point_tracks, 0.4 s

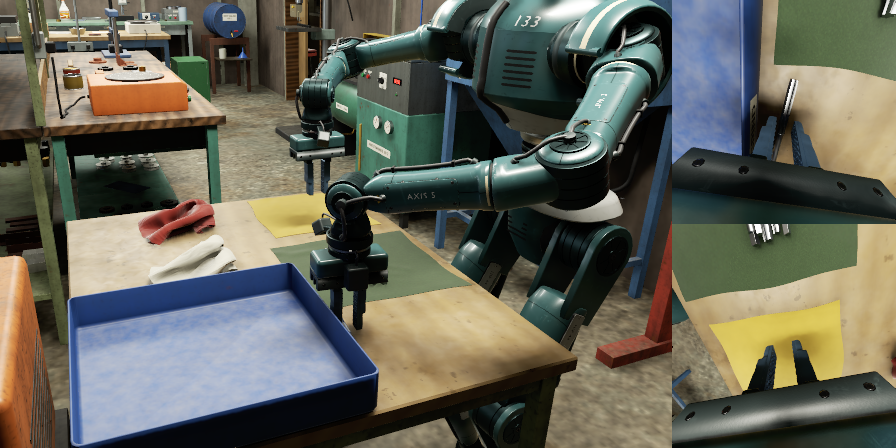R -42 -79 1350, -1 93 38, -92 14 -38, 24. L 18 154 959, -1 93 37, 96 -10 28, 22. Base. Camera 518, 2 -93 -37
0: (316.1, 134.1, 1.304)
1: (325.3, 186.1, 1.358)
2: (307.1, 188.5, 1.341)
10: (348.2, 251.2, 0.915)
11: (359.2, 319.0, 0.965)
12: (333.6, 322.8, 0.953)
base: (0.000, 0.000, 0.000)

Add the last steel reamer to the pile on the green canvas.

0: (316.2, 134.2, 1.304)
1: (325.4, 186.1, 1.358)
2: (307.1, 188.5, 1.342)
10: (347.8, 253.4, 0.918)
11: (352.2, 321.9, 0.964)
12: (339.9, 323.7, 0.959)
